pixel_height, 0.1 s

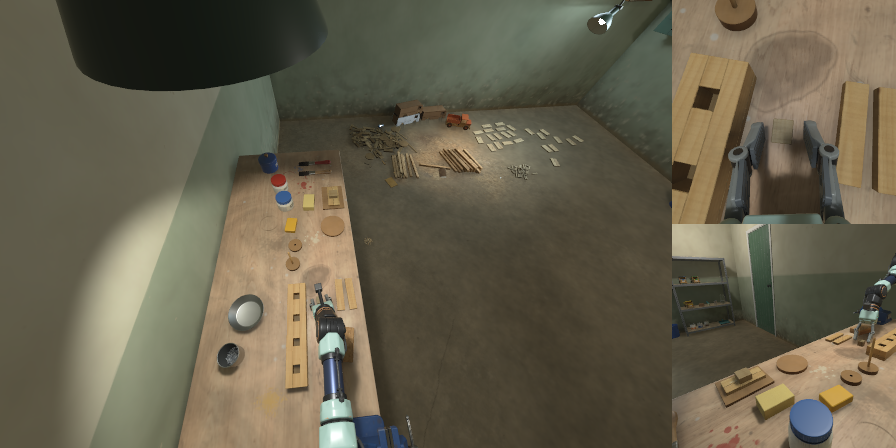R -62 894 224, -19 81 56, 95 1 32, 45. Base. Camera 925, 0 84 54, 100 0 0

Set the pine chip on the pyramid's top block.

R319300026500500500500
